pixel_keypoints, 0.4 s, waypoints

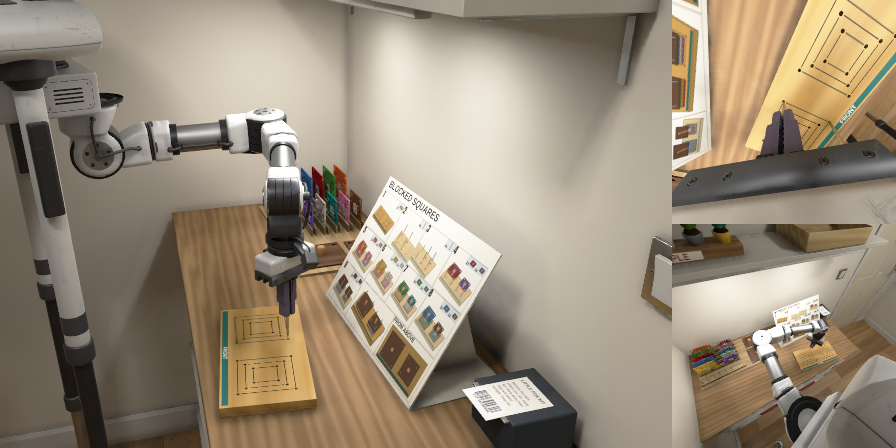R -92 158 1216, 0 92 38, -67 28 -69, 3. Base. Camera 702, 0 -92 -38

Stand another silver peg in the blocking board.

R450543503455625502448631505 B500500500
